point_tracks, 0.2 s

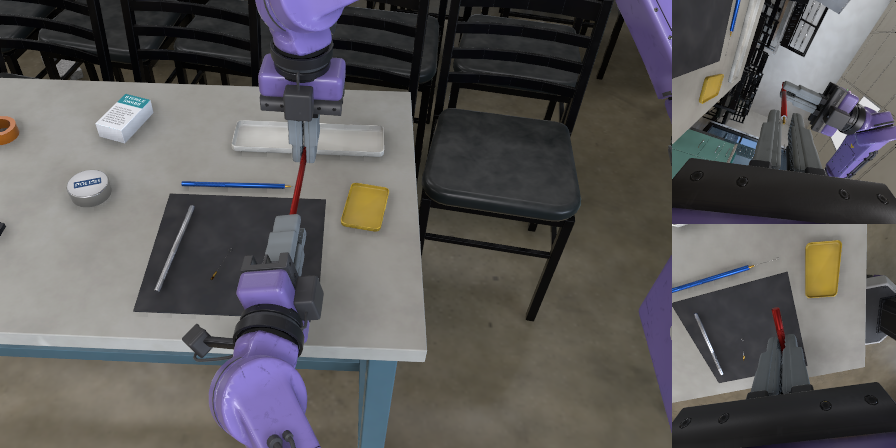R -40 -96 821, -1 69 73, 100 8 -6, 6. L -53 9 734, 10 -73 68, -23 -68 -69, 13. Camera 693, 1 -68 -73
0: (301.4, 66.7, 0.734)
1: (293.6, 147.1, 0.822)
2: (314.1, 148.6, 0.821)
10: (271.8, 318.2, 0.652)
11: (284.8, 221.4, 0.722)
12: (292.8, 240.7, 0.745)

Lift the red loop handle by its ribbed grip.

0: (301.6, 66.5, 0.734)
1: (296.3, 147.1, 0.822)
2: (311.8, 148.2, 0.821)
10: (271.6, 318.2, 0.652)
11: (281.9, 221.9, 0.724)
12: (295.5, 240.2, 0.744)
